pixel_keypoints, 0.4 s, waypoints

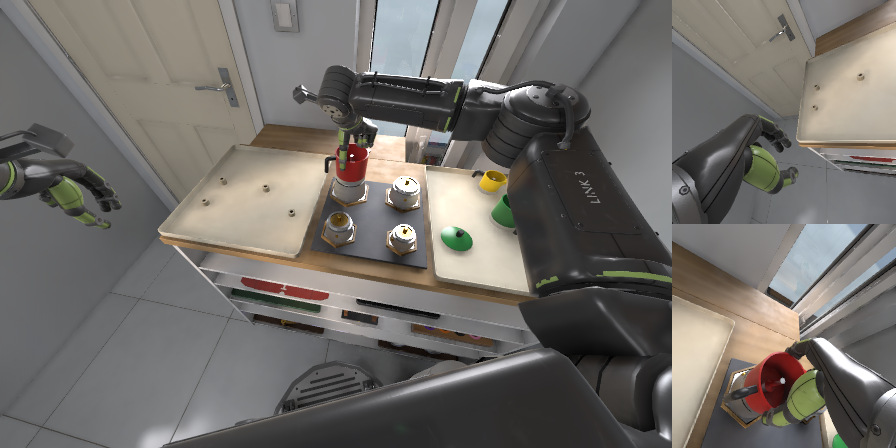R 44 -185 612, 1 64 77, 49 -67 55, 84, tips 16 -3 124, 23 96 126, 6 96 126, -10 43 56, -22 42 51. L -413 -19 401, 1 63 78, 36 72 -59, 31, tips 16 -24 124, 23 -69 125, 6 -70 125, -10 -40 66, -21 -39 59. Base. Camera 501, 0 -64 -77

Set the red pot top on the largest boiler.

R517334506506416499524385508t500498500i500502500m500502500r500499501l500500500 L200396501267496505273469497t500500500i500500500m500500500r500500500l500500500 B500500500
